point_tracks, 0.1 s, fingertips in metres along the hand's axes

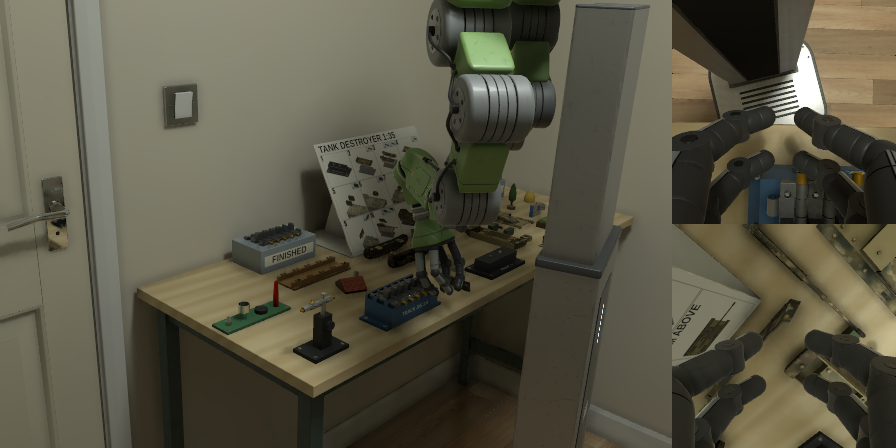R 365 -122 1994, -4 94 33, 100 4 1, 29, tips 18 -22 146, 18 23 147, -18 22 147, -18 -22 147. L 230 132 1471, 25 97 5, -68 22 -70, 12, tips 18 14 146, 18 -14 147, -18 -15 147, -18 15 147. Base. Camera 658, 3 -94 -33
0: (468.0, 138.3, 1.954)
1: (455.2, 179.6, 1.993)
2: (472.5, 180.2, 1.994)
3 thumb: (0.018, -0.022, 0.146)
4 index: (0.018, 0.023, 0.147)
5 middle: (-0.018, 0.022, 0.147)
6 ring: (-0.018, -0.022, 0.147)
10: (430.5, 230.5, 1.466)
11: (440.3, 288.1, 1.460)
12: (449.2, 283.8, 1.483)
13 thumb: (0.018, 0.014, 0.146)
14 index: (0.018, -0.014, 0.147)
15 middle: (-0.018, -0.015, 0.147)
16 ring: (-0.018, 0.015, 0.147)
base: (0.000, 0.000, 0.000)

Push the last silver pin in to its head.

0: (467.9, 138.3, 1.954)
1: (455.2, 179.6, 1.994)
2: (472.5, 180.2, 1.994)
3 thumb: (0.018, -0.023, 0.146)
5 middle: (-0.018, 0.023, 0.147)
10: (433.9, 221.8, 1.455)
11: (441.8, 280.6, 1.445)
12: (454.5, 274.6, 1.477)
13 thumb: (0.018, 0.022, 0.146)
14 index: (0.018, -0.023, 0.147)
15 middle: (-0.018, -0.023, 0.147)
16 ring: (-0.018, 0.024, 0.147)
